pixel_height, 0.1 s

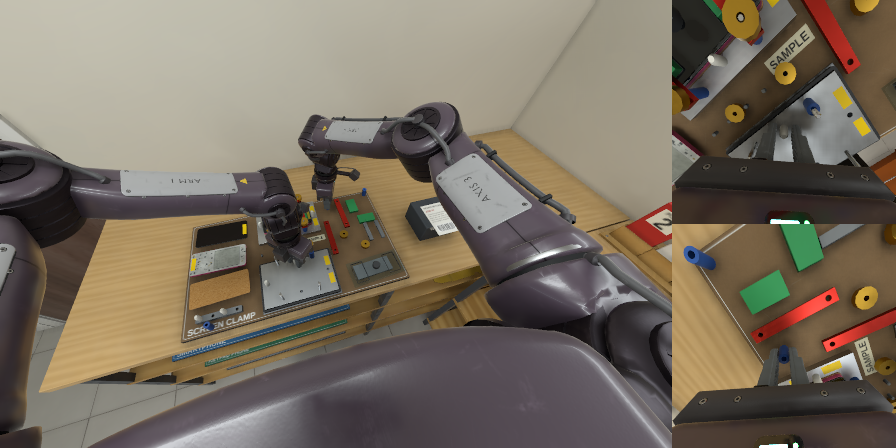R -28 587 514, 0 100 0, -11 0 -99, 14. L -117 582 293, 0 100 0, 88 0 -48, 21. Base. Camera 626, 0 81 59, 100 0 0

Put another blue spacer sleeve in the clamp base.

R327203040500500500486 L294260044500500500500 B500500500
